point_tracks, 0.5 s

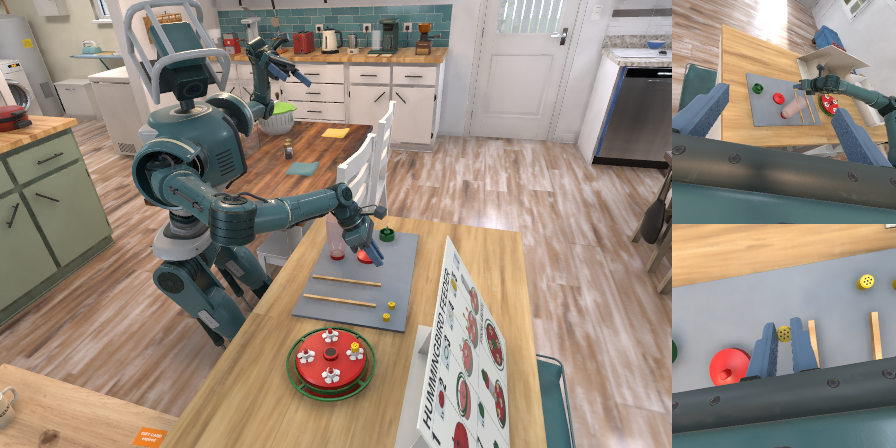R 112 93 1061, 53 76 37, -18 53 -83, 15. L -129 -463 1285, 67 64 -37, -57 13 -81, 110. Base. Camera 718, -4 -85 -53
0: (354.4, 223.4, 1.016)
1: (378.0, 254.1, 1.075)
2: (376.8, 262.0, 1.046)
10: (272.0, 60.5, 1.329)
11: (281.3, 75.6, 1.232)
12: (307.6, 82.2, 1.338)
base: (0.000, 0.000, 0.000)

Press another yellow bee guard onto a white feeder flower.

0: (328.2, 242.2, 0.933)
1: (354.6, 279.4, 0.976)
2: (351.9, 284.5, 0.961)
10: (272.0, 60.4, 1.329)
11: (281.3, 75.6, 1.232)
12: (307.5, 82.1, 1.338)
